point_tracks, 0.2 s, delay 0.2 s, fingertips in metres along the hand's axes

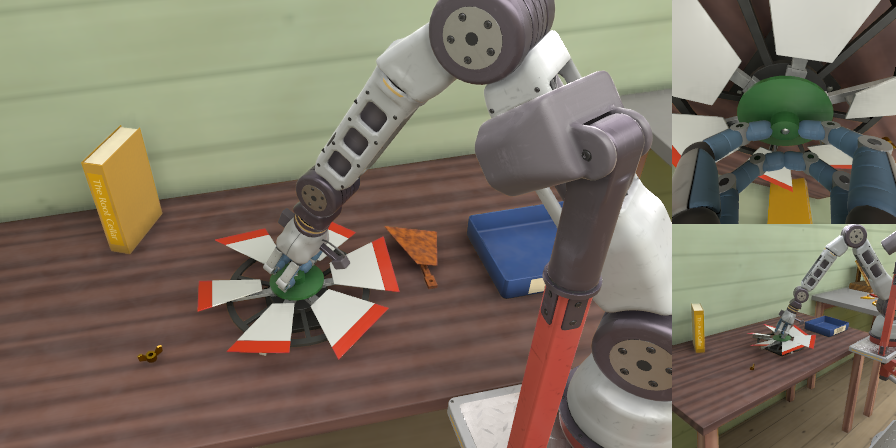R -87 86 1172, -30 58 76, -56 53 -63, 24, tips 19 -18 131, 18 22 131, -18 5 131, -18 -6 131. Base. Camera 884, -4 -78 -63
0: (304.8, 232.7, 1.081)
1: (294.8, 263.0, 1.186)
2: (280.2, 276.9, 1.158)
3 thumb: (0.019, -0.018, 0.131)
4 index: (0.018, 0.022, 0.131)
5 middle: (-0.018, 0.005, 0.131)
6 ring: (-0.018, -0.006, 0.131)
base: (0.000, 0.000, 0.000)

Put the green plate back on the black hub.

0: (305.2, 237.6, 1.088)
1: (292.9, 269.5, 1.188)
2: (283.2, 278.8, 1.169)
3 thumb: (0.019, -0.005, 0.123)
4 index: (0.018, 0.003, 0.122)
5 middle: (-0.018, -0.012, 0.120)
6 ring: (-0.018, 0.011, 0.120)
